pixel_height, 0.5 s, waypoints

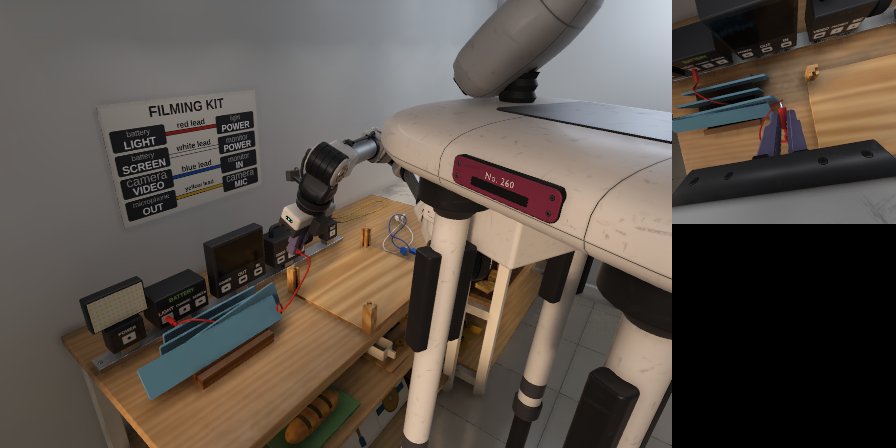R -85 409 772, -32 91 26, 64 0 77, 10. Base. Camera 606, 0 42 91, 100 -1 0

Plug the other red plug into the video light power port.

R316243154489558495490 B500500500
